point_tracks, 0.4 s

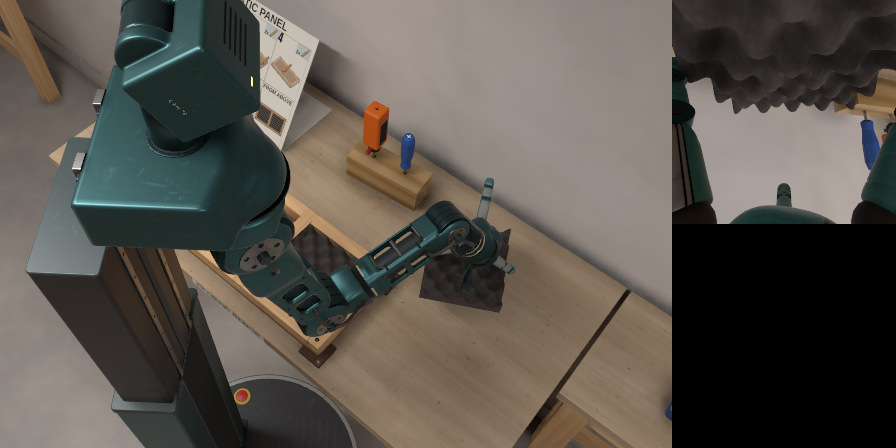R 287 25 1446, 19 -10 98, -72 -69 7, 148, tips 0 -97 147, 95 55 138, -99 57 134. Base. Camera 1351, 0 -55 -84
0: (474.8, 242.9, 1.329)
1: (504.6, 263.5, 1.440)
2: (444.6, 207.2, 1.452)
3: (0.000, -0.097, 0.147)
4: (0.095, 0.055, 0.138)
5: (-0.099, 0.057, 0.134)
base: (0.000, 0.000, 0.000)

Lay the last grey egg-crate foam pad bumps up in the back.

0: (432.1, 231.7, 1.329)
1: (459.6, 245.3, 1.452)
2: (392.6, 199.9, 1.444)
3: (0.000, -0.093, 0.149)
4: (0.089, 0.050, 0.143)
5: (-0.099, 0.058, 0.133)
base: (0.000, 0.000, -0.001)
